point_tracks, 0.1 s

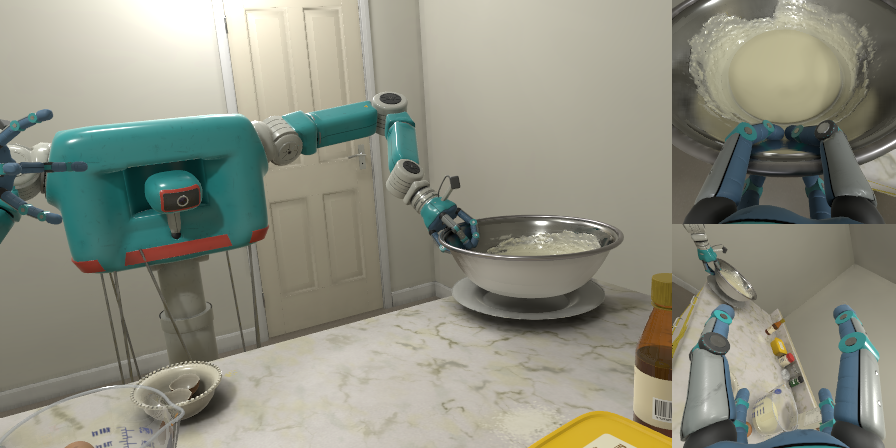R -404 -79 725, 100 -1 -10, -10 13 -99, 126, tips 0 -73 123, 72 0 123, 0 72 123, -72 0 123. L 274 47 1057, 56 69 -45, -31 -33 -89, 7, tips 0 11 119, 9 0 119, 0 -10 119, -10 0 119. Camera 393, -10 -97 -22
0: (-30.7, 168.1, 0.737)
1: (78.6, 165.6, 0.797)
2: (10.9, 167.9, 0.653)
3: (0.000, -0.073, 0.123)
4: (0.072, 0.000, 0.123)
5: (0.000, 0.072, 0.123)
6: (-0.072, 0.000, 0.123)
10: (430.7, 206.5, 1.112)
11: (467.8, 244.2, 1.045)
12: (468.9, 248.0, 1.070)
13: (0.000, 0.011, 0.119)
14: (0.009, 0.000, 0.119)
15: (0.000, -0.010, 0.119)
16: (-0.010, 0.000, 0.119)

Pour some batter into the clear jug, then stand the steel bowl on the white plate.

0: (-31.4, 168.1, 0.737)
1: (77.9, 165.6, 0.798)
2: (10.0, 167.8, 0.653)
10: (432.0, 212.5, 1.113)
11: (469.3, 250.7, 1.049)
12: (470.1, 253.5, 1.067)
13: (0.000, -0.006, 0.106)
14: (-0.017, 0.000, 0.095)
15: (0.000, 0.018, 0.095)
16: (0.018, 0.000, 0.095)
